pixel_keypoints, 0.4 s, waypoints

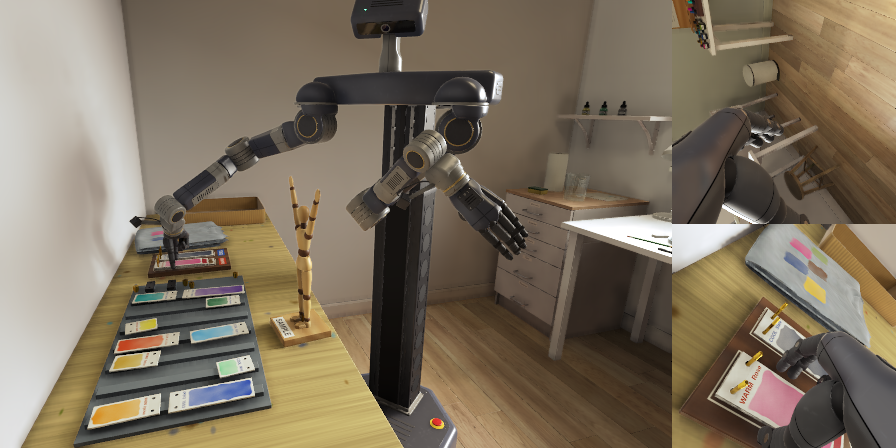R -547 123 1364, -2 95 30, -32 -29 90, 60, tips 15 9 125, 24 84 126, 7 84 125, -10 41 63, -22 40 57. L 334 28 863, 62 52 59, -31 -53 79, 96, tips 15 12 123, 21 -106 124, 4 -106 125, -13 -107 122, -28 -104 102. Base. Camera 533, 1 -96 -27

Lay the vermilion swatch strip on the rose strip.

R333486483336545486337534480t500502500i499498500m499498500r500500502l500500501 L631472499639497499672542499 B500500500
